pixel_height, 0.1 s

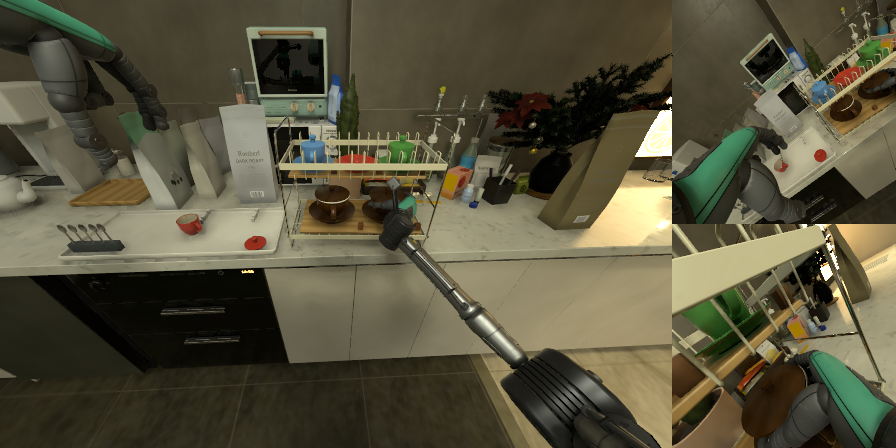R 161 344 600, -33 31 89, 93 -5 37, 95, tips 16 -10 123, 21 104 124, 3 97 126, -13 98 122, -27 98 105. L -247 72 282, -1 98 17, 0 17 -98, 76, tips 15 -1 125, 24 -92 125, 7 -92 125, -10 -40 66, -21 -39 60. Base. Head 0 30. Camera 469, 0 59 81, 100 0 0

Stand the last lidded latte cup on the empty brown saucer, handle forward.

R388198128500500500485t498523502i498470504m503482499r500500500l498501500 L131134398500500500501t500501500i500500500m500500500r500500499l501500499 B500500500 E500500
